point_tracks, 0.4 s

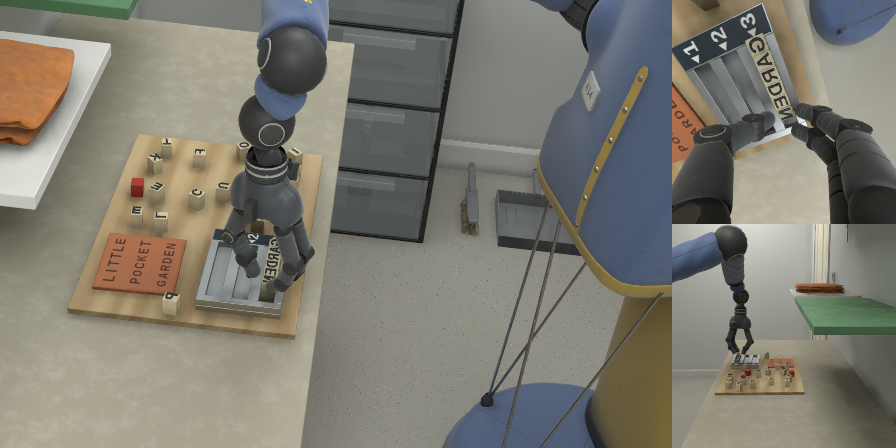R -105 71 1673, -4 80 60, 87 33 -37, 23, tips 0 -23 176, 15 23 178, -15 21 177. Base. Camera 1148, 9 -79 -61
0: (265.4, 205.4, 1.601)
1: (252.9, 265.4, 1.681)
2: (277.1, 275.3, 1.665)
3: (0.000, -0.023, 0.176)
4: (0.015, 0.023, 0.178)
5: (-0.015, 0.021, 0.177)
base: (0.000, 0.000, 0.000)

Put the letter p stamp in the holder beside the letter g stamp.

0: (237.9, 200.1, 1.578)
1: (225.8, 260.7, 1.659)
2: (250.0, 271.2, 1.642)
4: (0.015, 0.022, 0.178)
5: (-0.015, 0.022, 0.178)
